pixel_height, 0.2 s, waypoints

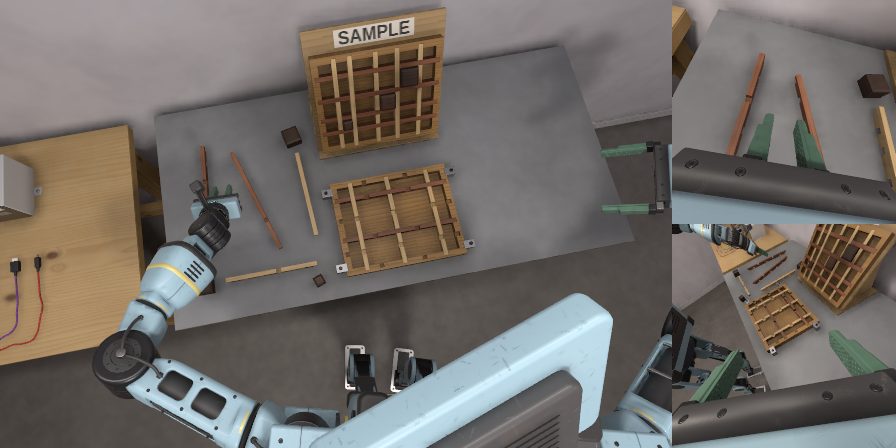R 545 764 263, -81 58 11, 16 3 99, 110. L -305 1027 325, -10 70 70, 99 0 15, 27. Base. Camera 1113, 0 98 22, 100 0 0

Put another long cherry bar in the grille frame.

R608179350500500500500 L206187076501501500500 B500500500
